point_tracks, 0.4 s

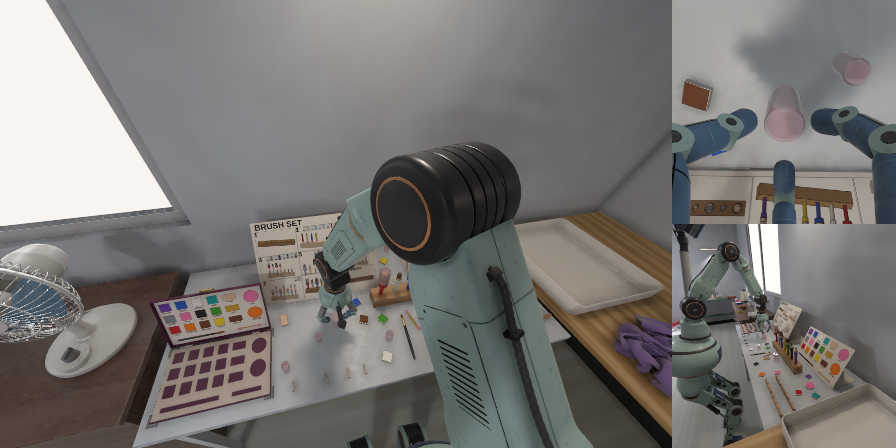R -2 275 700, 1 74 67, -95 -21 24, 46, tips 0 -31 146, 27 16 147, -26 15 146. Base. Camera 730, 0 -75 -67
0: (334.1, 290.3, 0.620)
1: (344.6, 314.4, 0.692)
2: (324.7, 307.9, 0.708)
3: (0.000, -0.031, 0.146)
4: (0.027, 0.016, 0.147)
5: (-0.026, 0.015, 0.146)
base: (0.000, 0.000, 0.000)

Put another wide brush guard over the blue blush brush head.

0: (334.2, 293.5, 0.631)
1: (344.5, 317.1, 0.702)
2: (324.9, 310.9, 0.718)
4: (0.027, 0.015, 0.146)
